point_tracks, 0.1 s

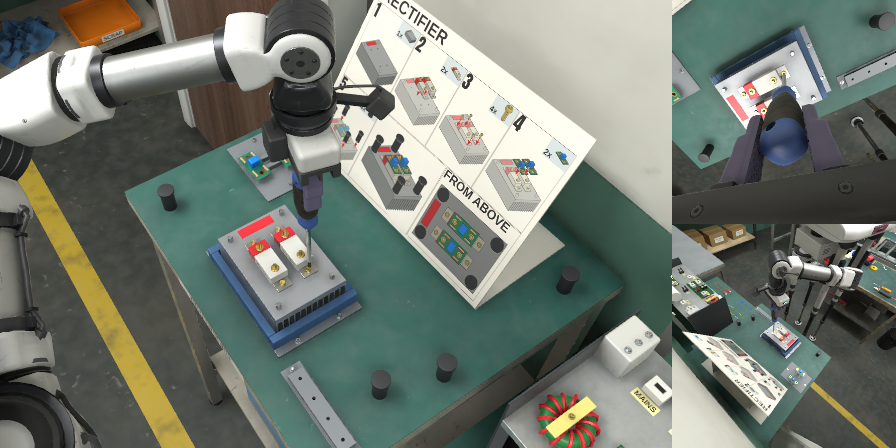R -35 -44 859, -1 60 80, 34 75 -56, 33. Base. Camera 906, 0 -60 -80
0: (303.0, 115.9, 0.763)
1: (299.0, 171.5, 0.874)
2: (312.9, 203.2, 0.844)
base: (0.000, 0.000, 0.000)

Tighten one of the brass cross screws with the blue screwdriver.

0: (302.2, 116.3, 0.763)
1: (291.4, 178.3, 0.867)
2: (318.9, 196.1, 0.851)
